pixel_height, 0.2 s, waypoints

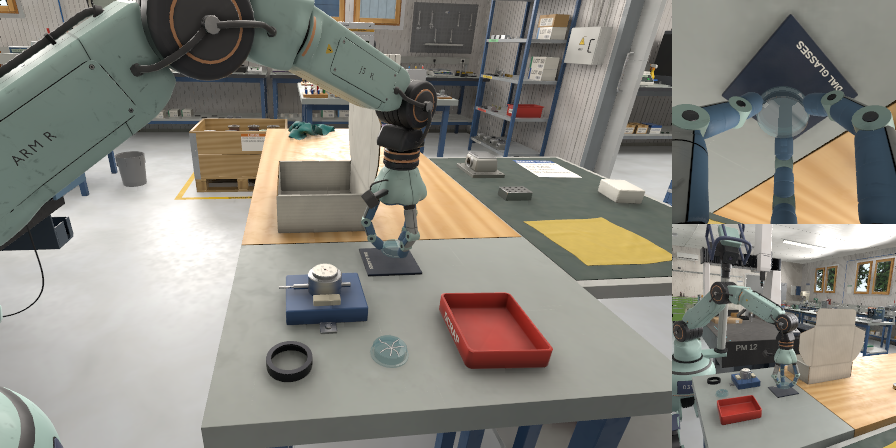R 117 336 660, 2 100 2, -36 -1 93, 39, tips 0 -29 146, 23 13 146, -24 14 146. Base. Camera 376, 1 41 91, 100 -2 0

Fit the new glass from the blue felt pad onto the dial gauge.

R391227075513510485486t500513495i484491493m516491493 B500500500
